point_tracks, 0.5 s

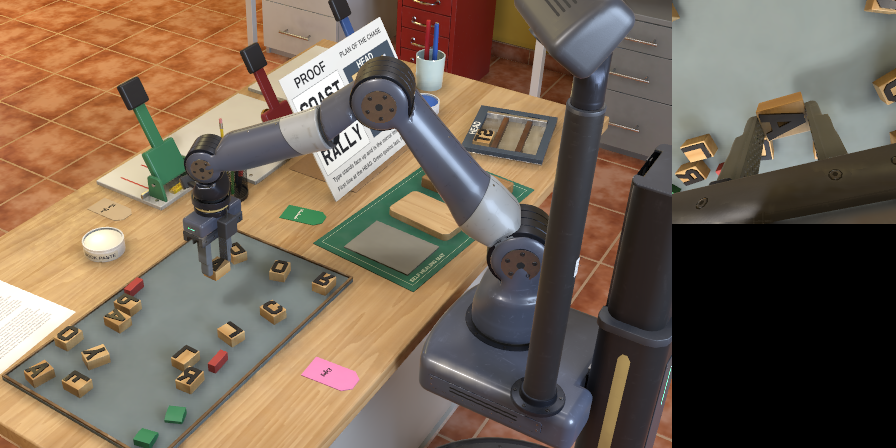R -223 71 1783, -1 82 57, 57 -46 68, 41. Base. Camera 1189, 0 -82 -57
0: (211.0, 207.5, 1.715)
1: (204.4, 269.0, 1.762)
2: (225.8, 253.0, 1.804)
base: (0.000, 0.000, 0.000)

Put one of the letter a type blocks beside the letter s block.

0: (267.2, 180.2, 1.795)
1: (265.5, 240.2, 1.843)
2: (273.9, 224.3, 1.886)
